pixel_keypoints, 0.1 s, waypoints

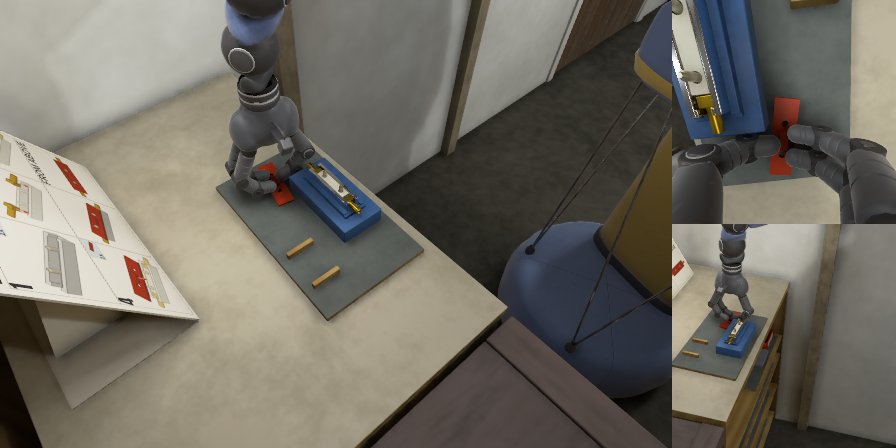R -109 -76 826, 2 61 79, -88 38 -27, 6, tips 0 -16 158, 15 13 160, -15 13 160. Base. Camera 1422, -2 -61 -79

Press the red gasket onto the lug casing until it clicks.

R427349487443425488431432490t500501499i500497499m500500500 B500500500
